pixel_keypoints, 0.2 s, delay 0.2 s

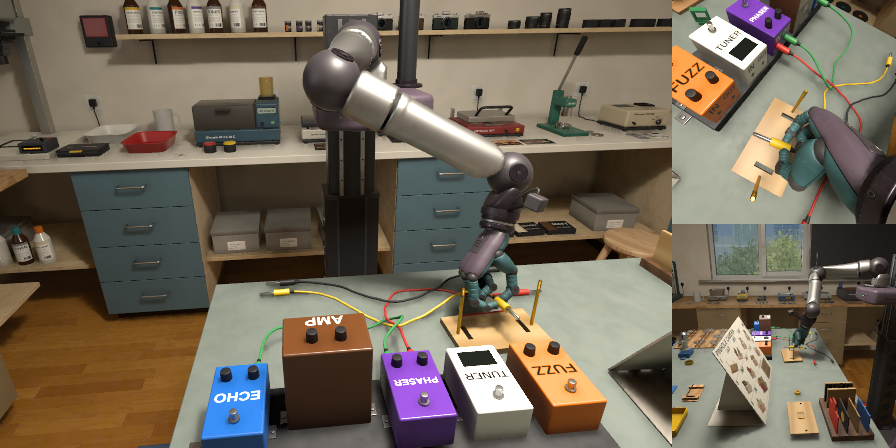R 292 148 761, 42 90 13, -90 43 -6, 0, tips 16 35 105, 19 57 108, 7 45 63, -10 42 56, -22 42 51. Base. Camera 499, -1 -91 -41

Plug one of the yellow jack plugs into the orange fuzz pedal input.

R653564444681656446673660449t504522486i505477483m500500500r500500500l500500500
